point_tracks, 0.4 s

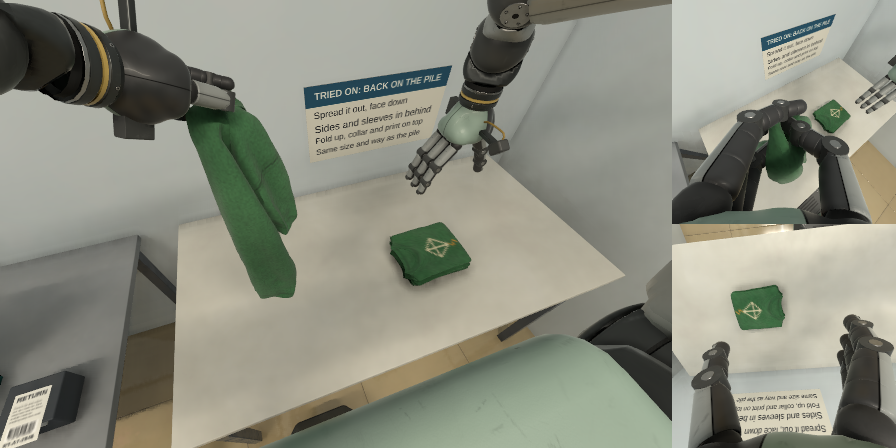R 231 -106 561, 0 64 77, -95 24 -20, 126, tips 0 -75 145, 23 74 147, 0 74 147, -23 74 147. L -157 -162 360, 27 -24 93, 95 24 -21, 0, tips 0 4 141, 23 14 139, 0 -11 150, -23 11 141. Base. Head -18 50. Camera 856, 0 -64 -77
0: (469.3, 116.6, 0.469)
1: (477.2, 164.5, 0.576)
2: (415.6, 178.9, 0.547)
3: (0.000, -0.075, 0.145)
4: (0.023, 0.074, 0.147)
5: (0.000, 0.074, 0.147)
6: (-0.023, 0.074, 0.147)
10: (127.7, 76.8, 0.248)
11: (222.8, 101.3, 0.358)
12: (209.8, 99.0, 0.362)
13: (0.000, 0.004, 0.141)
14: (0.023, 0.014, 0.139)
15: (0.000, -0.011, 0.150)
16: (-0.023, 0.011, 0.141)
base: (0.000, 0.000, 0.000)
head: (-0.319, 0.875)

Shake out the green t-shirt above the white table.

0: (468.9, 116.5, 0.471)
1: (476.9, 164.3, 0.578)
2: (415.5, 178.6, 0.548)
10: (129.5, 76.3, 0.250)
11: (223.8, 101.1, 0.360)
12: (210.6, 98.8, 0.364)
13: (0.000, -0.014, 0.129)
14: (0.023, 0.015, 0.138)
15: (0.000, 0.015, 0.137)
16: (-0.023, 0.014, 0.139)
